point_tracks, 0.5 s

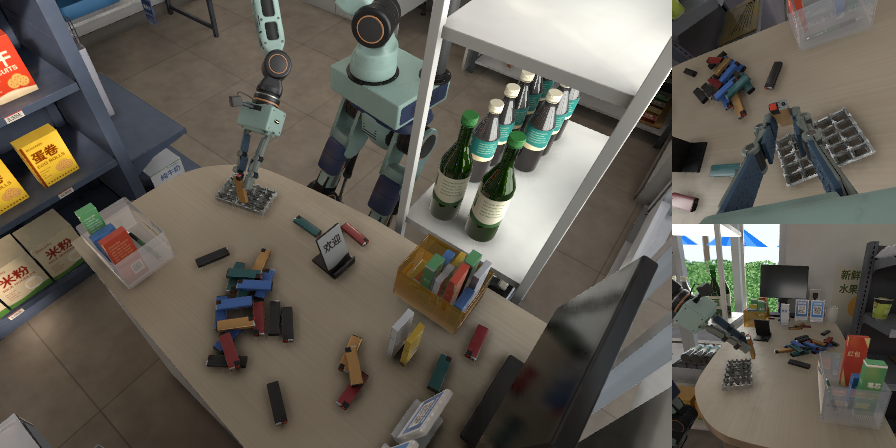R -224 -109 1084, -29 96 5, -84 -28 47, 22. Base. Camera 866, 0 -63 -77
0: (256.7, 130.3, 1.079)
1: (249.5, 180.1, 1.074)
2: (236.5, 176.1, 1.094)
base: (0.000, 0.000, 0.000)

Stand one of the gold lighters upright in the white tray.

0: (254.8, 127.6, 1.107)
1: (246.1, 175.6, 1.105)
2: (234.5, 172.0, 1.113)
